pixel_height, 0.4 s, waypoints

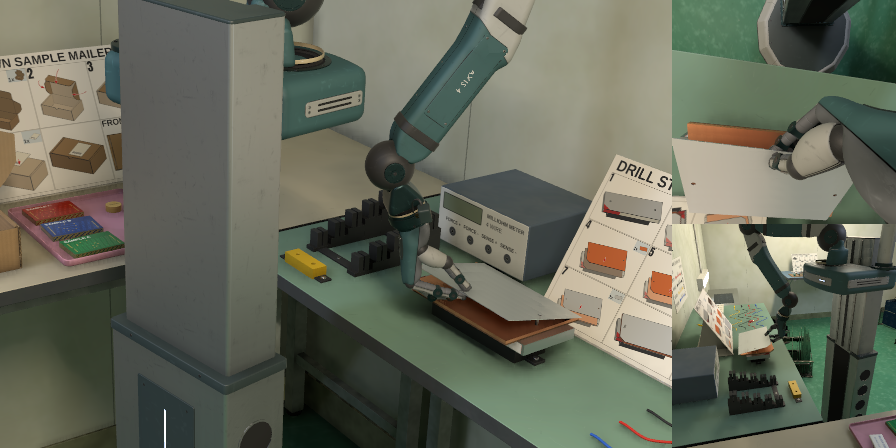R 231 755 1601, 87 49 3, -49 87 6, 0, tips 14 40 124, 22 51 126, 5 55 125. Base. Camera 849, 2 38 93, 100 -5 0

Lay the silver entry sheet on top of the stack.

R458292087499501512500t502504499i500498499m500498499 B500500500
